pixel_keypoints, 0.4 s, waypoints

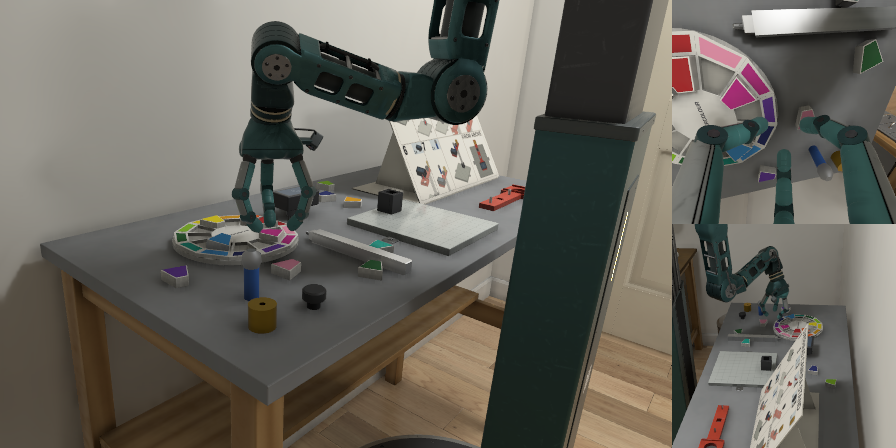R -95 -6 780, 1 99 14, 27 13 -95, 43, tips 0 -30 153, 26 15 153, -26 15 152. Base. Camera 317, 5 -95 -32

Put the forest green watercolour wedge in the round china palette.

R551405482519521448552529455t500500500i500500499m499501500 B500500500
